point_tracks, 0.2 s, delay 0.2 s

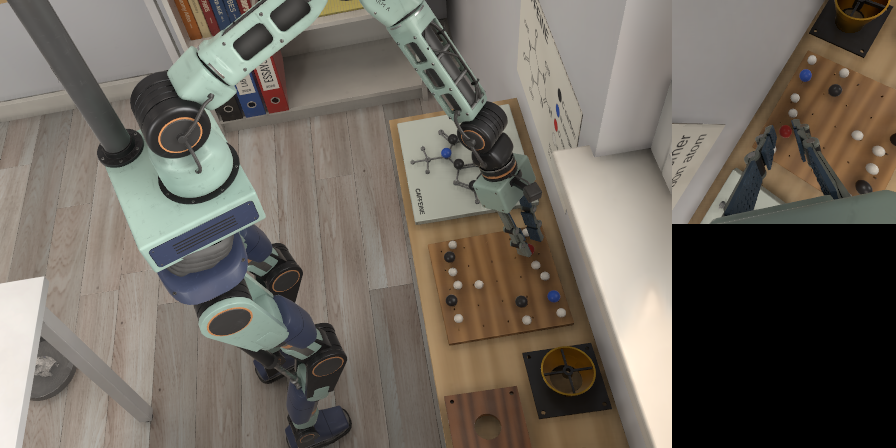R 369 29 1388, 43 69 58, -63 69 -35, 30. Base. Camera 1260, -16 -56 -81
0: (508.9, 193.5, 1.318)
1: (534.3, 229.0, 1.397)
2: (520.1, 247.3, 1.379)
base: (0.000, 0.000, 0.000)

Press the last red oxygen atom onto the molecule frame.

0: (508.8, 198.7, 1.331)
1: (533.9, 233.5, 1.410)
2: (519.9, 251.7, 1.393)
